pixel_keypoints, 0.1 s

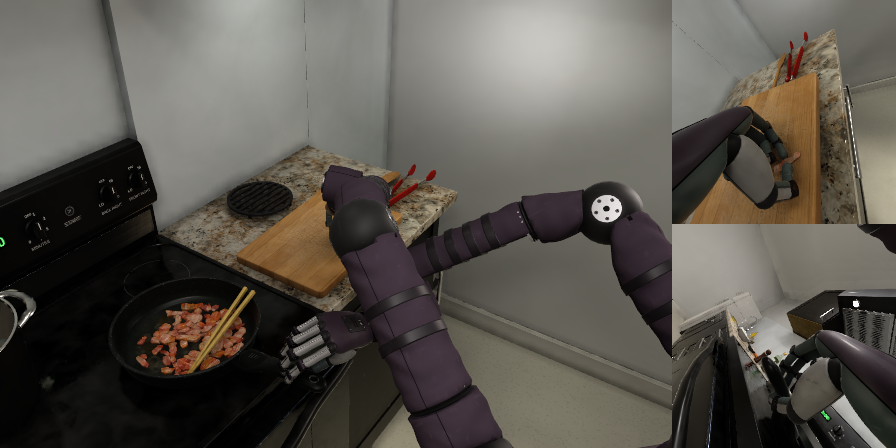R -71 255 1010, -80 58 16, -41 -32 -86, 15, tips 16 26 139, 21 58 140, 4 55 140, -12 52 136, -27 55 121. L 32 52 1422, 1 84 54, -4 54 -84, 0, tips 17 -30 122, 17 -52 123, 7 -35 79, -9 -32 70, -22 -32 62. Camera 1749, -1 -84 -54

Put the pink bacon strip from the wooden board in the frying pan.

R514665500460724494454722506t497517495i500494497m500493497r500500500l500500500 L513465499512536497512526502t500499500i500500499m500499499r500500499l500500499
